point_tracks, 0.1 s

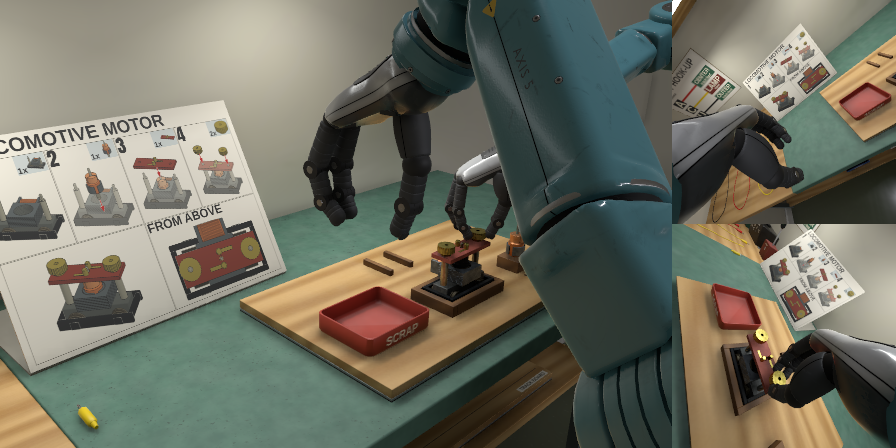R 210 8 982, -1 93 36, -98 -7 17, 17, tips 15 30 124, 25 62 125, 7 62 125. L 29 -9 550, -1 93 36, 79 23 -57, 42, tips 15 -19 125, 23 -75 126, 6 -76 126. Base. Camera 472, 1 -93 -36
0: (484.3, 149.5, 0.938)
1: (490.0, 229.3, 0.979)
2: (464.6, 227.5, 0.985)
3: (0.015, 0.030, 0.124)
4: (0.025, 0.062, 0.125)
5: (0.007, 0.062, 0.125)
10: (374.9, 64.9, 0.507)
11: (401.5, 220.9, 0.533)
12: (340.6, 204.4, 0.568)
13: (0.015, -0.019, 0.125)
14: (0.023, -0.075, 0.126)
15: (0.006, -0.076, 0.126)
base: (0.000, 0.000, 0.000)

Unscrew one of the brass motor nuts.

0: (484.1, 150.3, 0.937)
1: (484.2, 228.8, 0.983)
2: (470.0, 229.7, 0.979)
3: (0.018, 0.046, 0.119)
4: (0.023, 0.053, 0.122)
5: (0.006, 0.055, 0.122)
10: (374.5, 65.2, 0.506)
11: (401.4, 221.4, 0.532)
12: (340.1, 204.8, 0.567)
13: (0.015, -0.018, 0.125)
14: (0.023, -0.076, 0.126)
15: (0.006, -0.075, 0.126)
